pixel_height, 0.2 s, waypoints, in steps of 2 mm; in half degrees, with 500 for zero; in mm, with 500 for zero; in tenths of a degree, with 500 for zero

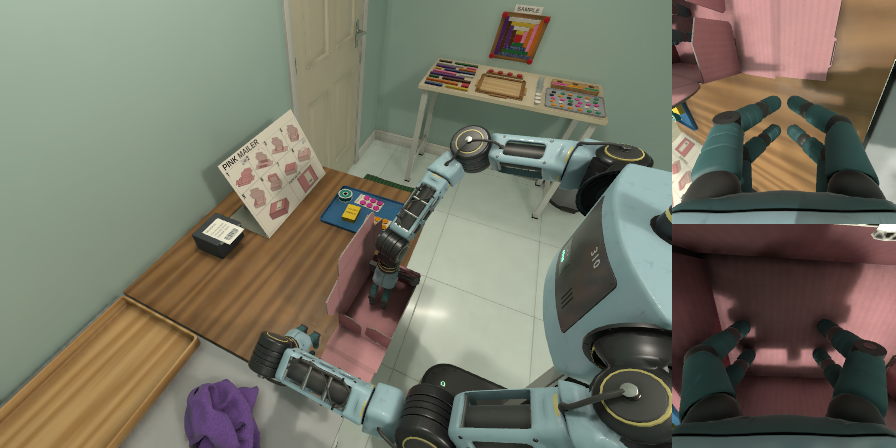R 147 859 532, 0 100 0, -44 0 -90, 69, tips 18 -43 131, 19 42 131, -19 42 131, -19 -42 131. L -70 819 348, 24 87 44, -42 50 -75, 5, tips 19 11 131, 19 -11 131, -19 -11 131, -19 11 131. Base. Camera 1636, 0 72 69, 100 0 0

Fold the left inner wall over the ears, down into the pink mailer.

R383292386500500500498t501503500i500501500m500502500r500500501 L306347402500500500501t500500500i500499500m500500500r500499500
